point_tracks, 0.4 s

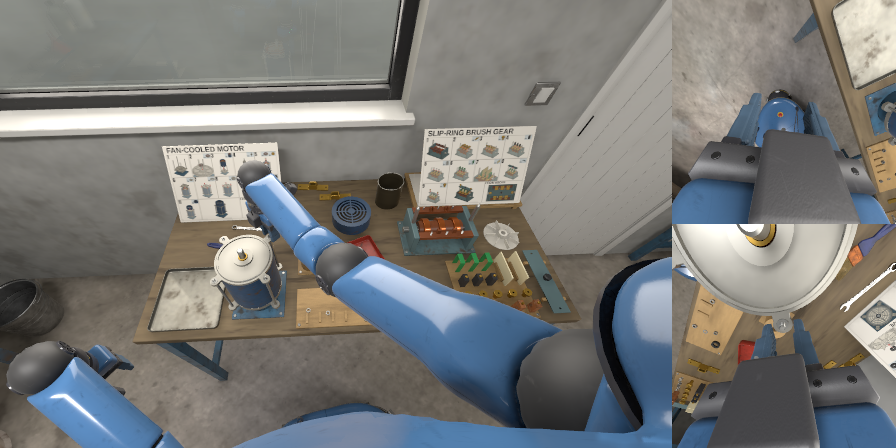R -189 27 859, 0 61 79, -74 -54 41, 26. L -498 342 656, -14 52 84, 58 -64 49, 58. Base. Head -13 53. Camera 953, 0 -60 -80
0: (262.1, 205.1, 0.764)
1: (275.2, 236.6, 0.849)
2: (264.9, 227.9, 0.868)
10: (79.5, 371.8, 0.555)
11: (127.4, 361.5, 0.675)
12: (94.0, 393.0, 0.637)
base: (0.000, 0.000, 0.000)
head: (-0.220, 0.921)

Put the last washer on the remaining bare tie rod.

0: (267.4, 201.7, 0.744)
1: (278.7, 234.0, 0.831)
2: (269.7, 223.7, 0.851)
10: (79.6, 371.8, 0.554)
11: (127.5, 361.5, 0.675)
12: (94.1, 393.0, 0.636)
head: (-0.218, 0.920)
